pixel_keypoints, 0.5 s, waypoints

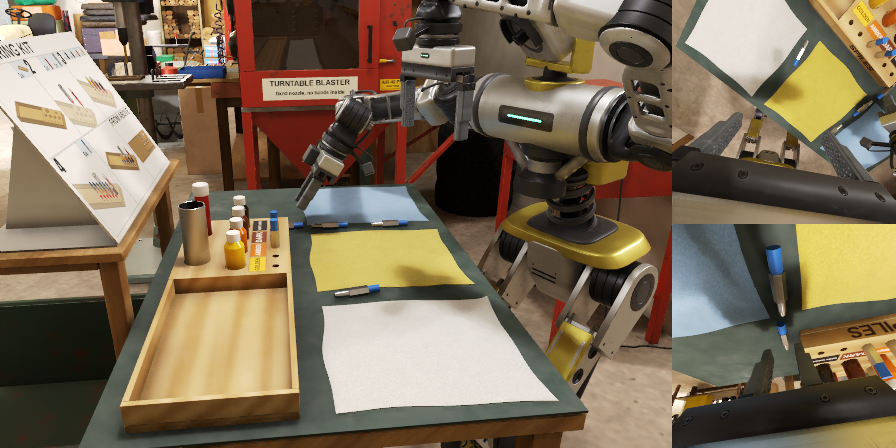R -72 -50 1162, -52 81 26, 14 38 -91, 30. L 152 -155 856, 1 93 37, -55 -31 77, 110. Base. Camera 453, -1 -93 -37

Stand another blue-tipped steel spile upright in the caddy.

R485414508457478508458490508 B500500500
